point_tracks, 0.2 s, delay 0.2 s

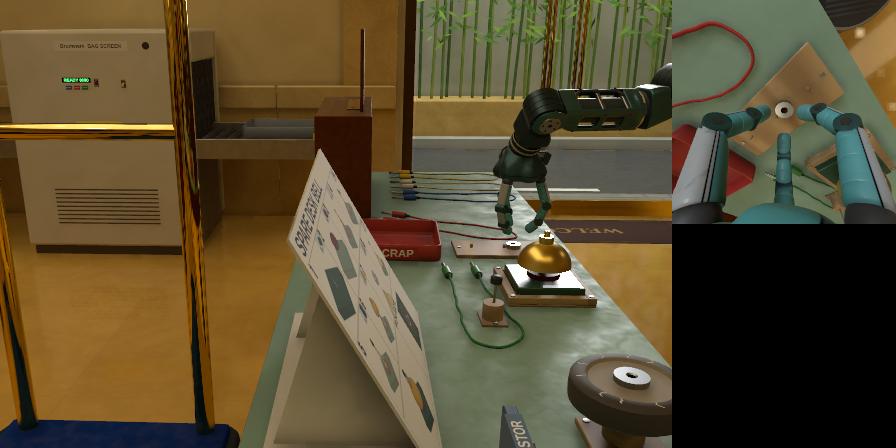R 356 0 1305, 0 96 29, 23 29 -93, 37, tips 0 -27 153, 23 13 153, -23 13 153. Base. Camera 1323, 0 -96 -29
0: (519.2, 163.5, 1.270)
1: (507.6, 219.0, 1.332)
2: (521.6, 227.2, 1.279)
3: (0.000, -0.027, 0.153)
4: (0.023, 0.013, 0.153)
5: (-0.023, 0.013, 0.153)
base: (0.000, 0.000, 0.000)

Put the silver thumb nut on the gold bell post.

0: (518.1, 174.7, 1.276)
1: (506.6, 229.5, 1.337)
2: (520.5, 238.1, 1.284)
4: (0.023, 0.014, 0.153)
